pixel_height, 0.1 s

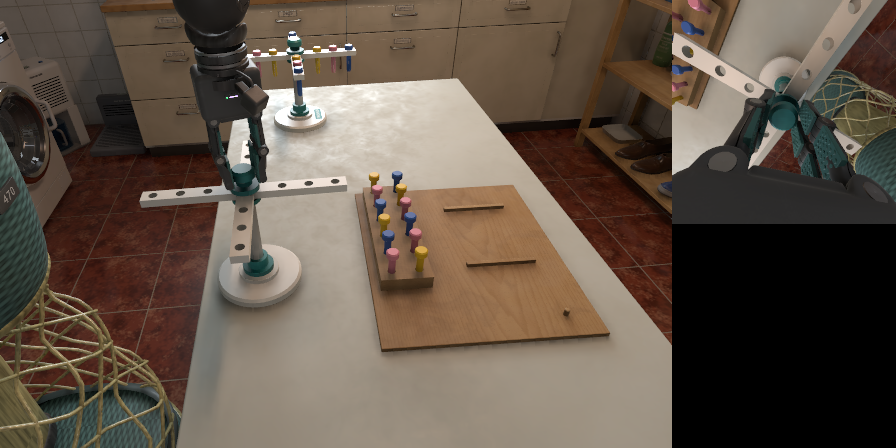R -145 352 587, 1 100 0, -93 1 -37, 34. Base. Camera 573, -2 62 79, 100 2 0

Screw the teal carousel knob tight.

R240166222500501500491 B500500500
